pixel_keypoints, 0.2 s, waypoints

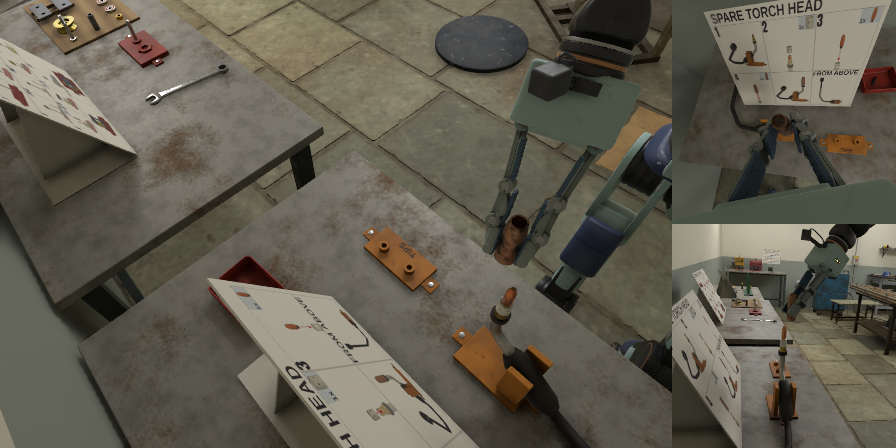R 193 18 505, -24 89 39, -84 -39 37, 24. Camera 699, -8 -57 -82

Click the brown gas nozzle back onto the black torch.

R732396459692562471673550454
